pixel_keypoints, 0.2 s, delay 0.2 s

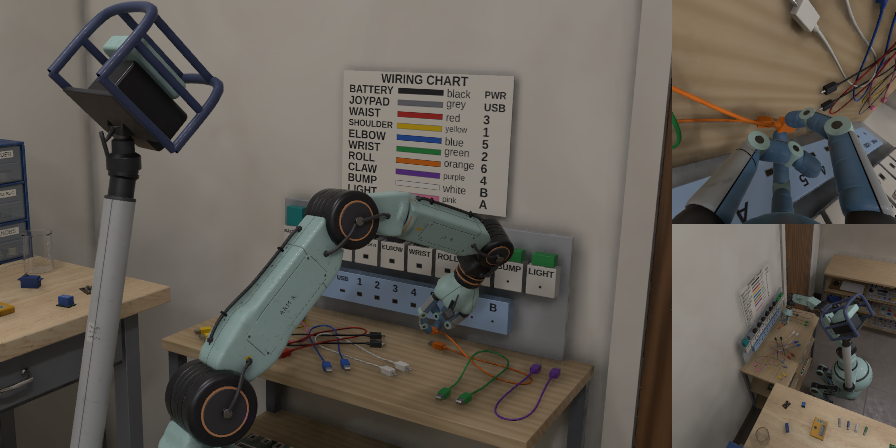R 209 223 1722, -37 74 56, -57 -66 49, 21, tips 0 28 102, 13 3 142, -13 2 142. Base. Camera 652, 1 -98 -22

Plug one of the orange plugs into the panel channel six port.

R614533473597598482592585480t500500501i482497490m518499490 B500500500
